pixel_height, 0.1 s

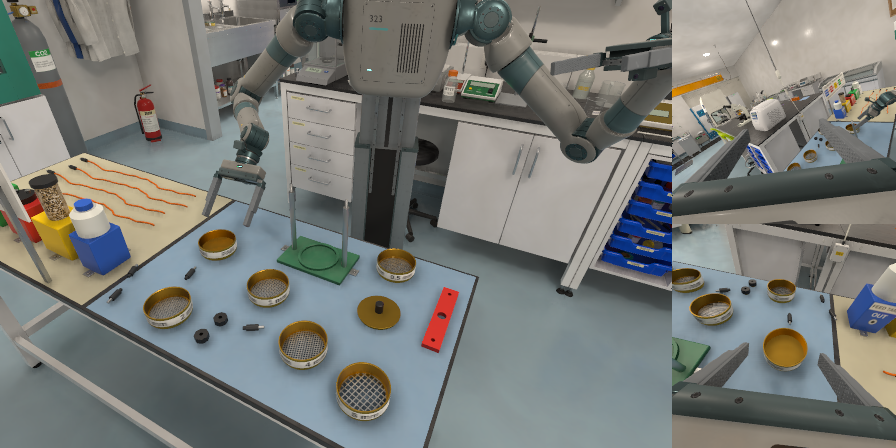R -307 628 926, -27 66 -70, -93 1 36, 128. L 463 155 734, -93 8 -37, -34 27 90, 128. Base. Camera 712, 1 57 82, 100 -2 0

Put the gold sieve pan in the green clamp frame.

R226217081502500501500 L589065557500500500500 B500500500
